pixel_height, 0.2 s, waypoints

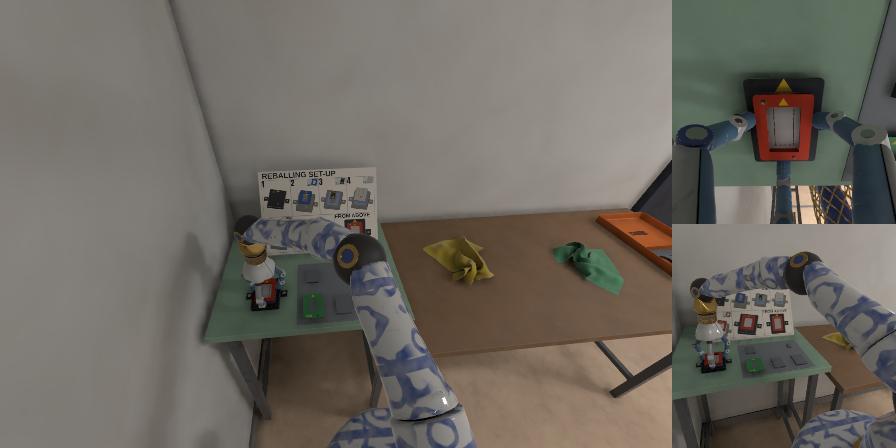R -218 681 521, 0 100 0, 90 0 -43, 69, tips 0 -44 146, 37 21 145, -35 20 145. Base. Camera 709, 0 62 78, 100 0 0

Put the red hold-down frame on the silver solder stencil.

R264291025500500500506t500497501i504502502m496502502
